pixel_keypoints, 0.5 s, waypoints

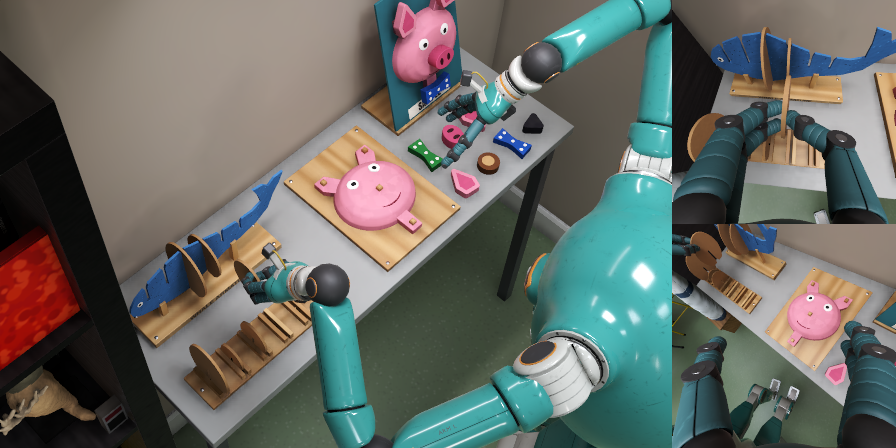R 216 -169 1913, -65 51 56, 8 -69 72, 126, tips 0 -75 146, 12 74 147, -12 74 147. L -145 102 1833, -56 0 83, 67 -58 46, 0, tips 0 8 144, 12 -7 146, -12 -7 146. Base. Camera 1778, 0 -56 -83

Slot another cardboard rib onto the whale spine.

R656314500 L355582470331571473320583471t500469479i500523486m500525486 B500500500
